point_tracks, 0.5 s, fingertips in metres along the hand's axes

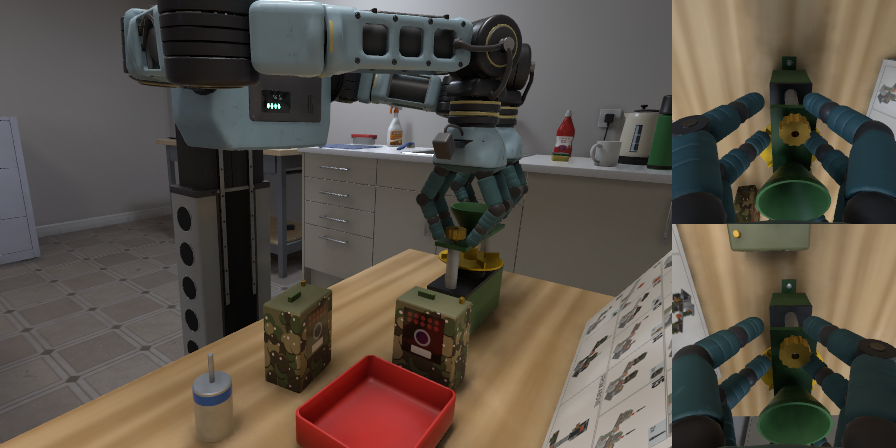R 166 8 525, -3 97 26, -78 -18 60, 30, tips 19 -23 131, 19 23 131, -19 24 131, -19 -20 130. L 247 -23 654, -2 97 25, 78 17 -60, 30, tips 19 23 131, 19 -23 131, -19 -20 131, -19 25 131. Base. Camera 298, 2 -97 -25
0: (470.2, 136.4, 0.494)
1: (478.8, 232.6, 0.510)
2: (442.3, 225.6, 0.540)
3 thumb: (0.019, -0.023, 0.131)
4 index: (0.019, 0.023, 0.131)
5 middle: (-0.019, 0.024, 0.131)
6 ring: (-0.019, -0.020, 0.130)
10: (493.4, 134.4, 0.624)
11: (500.4, 211.1, 0.639)
12: (470.1, 206.7, 0.669)
13 thumb: (0.019, 0.023, 0.131)
14 index: (0.019, -0.023, 0.131)
15 middle: (-0.019, -0.020, 0.131)
16 ring: (-0.019, 0.025, 0.131)
base: (0.000, 0.000, 0.000)

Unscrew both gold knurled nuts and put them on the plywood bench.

0: (459.1, 136.8, 0.472)
1: (469.1, 237.4, 0.487)
2: (431.5, 229.8, 0.518)
3 thumb: (0.019, -0.024, 0.131)
5 middle: (-0.019, 0.020, 0.130)
6 ring: (-0.019, -0.022, 0.131)
10: (500.6, 134.4, 0.645)
11: (506.7, 208.8, 0.660)
12: (477.0, 204.3, 0.690)
13 thumb: (0.019, 0.022, 0.130)
15 middle: (-0.019, -0.022, 0.131)
16 ring: (-0.019, 0.020, 0.130)
